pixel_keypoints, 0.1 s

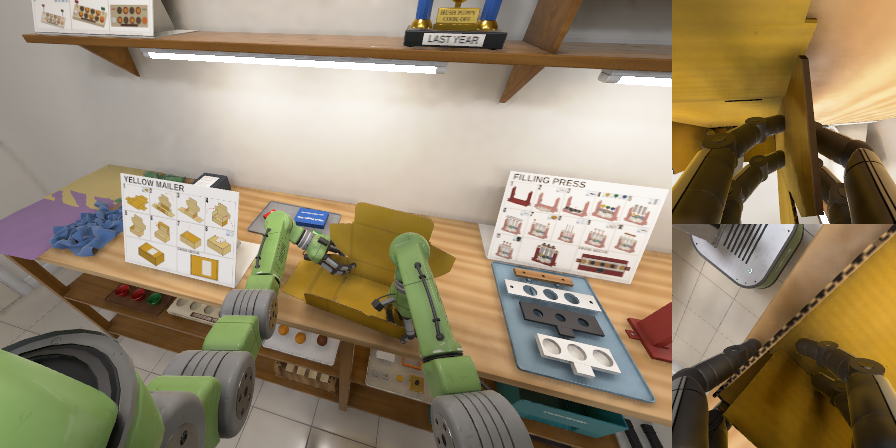R 178 275 673, 7 86 50, -39 -44 81, 28, tips 19 -27 147, 18 18 147, -18 33 147, -18 -21 147. L 45 133 808, 85 51 16, 30 -70 64, 0, tips 18 8 145, 18 -4 145, -18 -3 145, -18 9 146. Base. Camera 681, 0 -75 -67

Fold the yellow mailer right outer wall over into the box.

R569604501571663502561645494t500501500i500495500m500499500r500500500 L481534501514556505512567497t500474483i500538471m500537471r500458470 B500500500
